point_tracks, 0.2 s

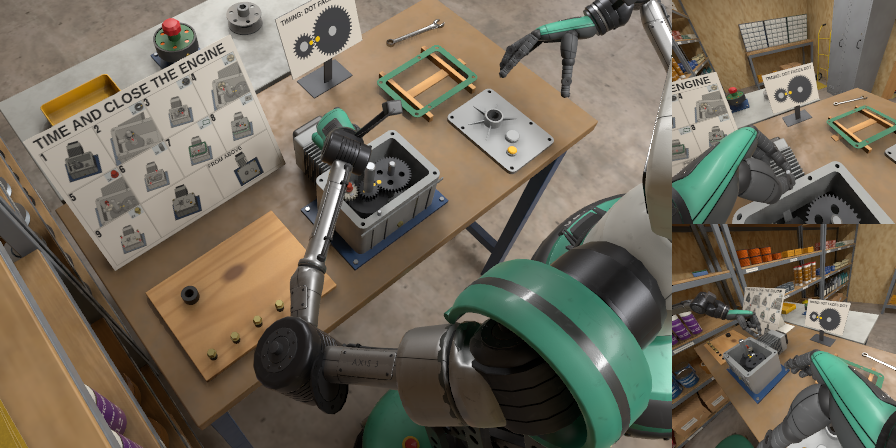R 372 -267 1079, -31 90 29, -90 -38 22, 96, tips 15 -12 123, 21 106 124, 4 106 125, -13 107 122, -28 104 102. L 38 -162 1110, 36 17 92, 56 75 -36, 0, tips 15 -38 124, 16 -56 125, 6 -45 62, -10 -42 56, -22 -42 51. Base. Camera 1926, 0 -50 -87
0: (561.4, 15.0, 1.044)
1: (564.5, 90.1, 1.066)
2: (504.0, 69.8, 1.091)
3: (0.015, -0.012, 0.123)
4: (0.021, 0.106, 0.124)
5: (0.004, 0.106, 0.125)
6: (-0.013, 0.107, 0.122)
7: (-0.028, 0.104, 0.102)
10: (332.1, 117.1, 1.000)
11: (357.7, 142.1, 1.106)
12: (351.8, 134.9, 1.114)
13: (0.015, -0.038, 0.124)
14: (0.016, -0.056, 0.125)
15: (0.006, -0.045, 0.062)
16: (-0.010, -0.042, 0.056)
17: (-0.022, -0.042, 0.051)
base: (0.000, 0.000, 0.000)

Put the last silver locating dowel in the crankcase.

0: (561.4, 15.2, 1.044)
1: (564.6, 90.3, 1.066)
2: (504.1, 69.9, 1.091)
10: (345.8, 113.1, 1.016)
11: (369.2, 137.7, 1.124)
12: (363.3, 130.5, 1.131)
13: (0.016, -0.047, 0.121)
14: (0.017, -0.048, 0.122)
16: (-0.011, -0.042, 0.056)
17: (-0.021, -0.042, 0.051)
